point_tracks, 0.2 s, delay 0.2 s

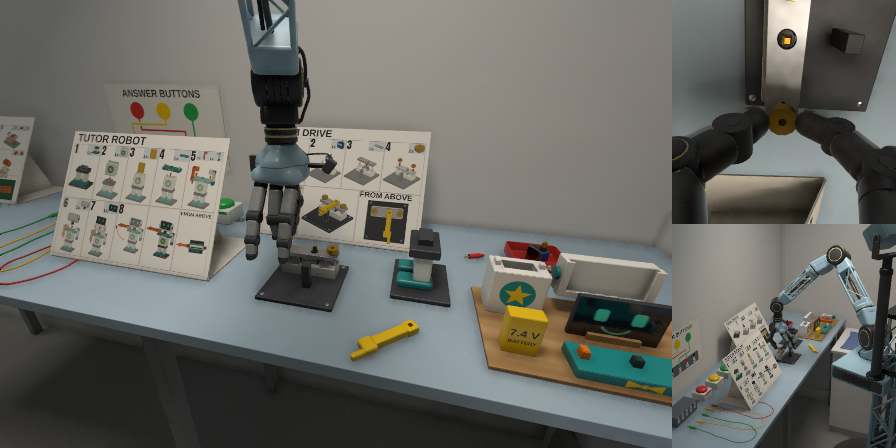R -101 14 636, -1 93 37, -21 36 -91, 19, tips 0 -23 175, 30 94 176, 0 19 177, -30 95 176. Base. Camera 369, 0 -91 -41
0: (282.4, 171.9, 0.592)
1: (288.9, 226.4, 0.654)
2: (282.1, 233.6, 0.619)
3: (0.000, -0.023, 0.175)
4: (0.030, 0.094, 0.176)
5: (0.000, 0.019, 0.177)
6: (-0.030, 0.095, 0.176)
base: (0.000, 0.000, 0.000)

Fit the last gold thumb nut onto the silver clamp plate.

0: (282.4, 174.8, 0.593)
1: (288.0, 230.1, 0.649)
2: (283.8, 234.7, 0.627)
3: (0.000, -0.015, 0.172)
5: (0.000, 0.006, 0.173)
